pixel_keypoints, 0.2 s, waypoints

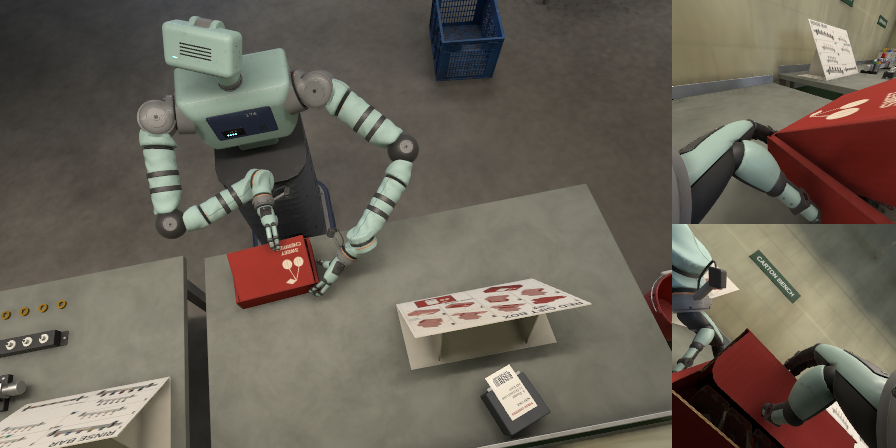R -178 57 1289, 22 93 30, 8 29 -95, 45, tips 12 14 104, 17 73 106, 4 70 105. L -63 162 1325, -63 21 75, 18 -89 41, 81, tips 13 10 103, 18 -89 104, 3 -90 105. Base. Camera 2096, -9 -43 -90

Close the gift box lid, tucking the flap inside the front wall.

R431472519442527498440531510t501507500i500496500m500496500 L503569501t500500500i500500500 B500500500
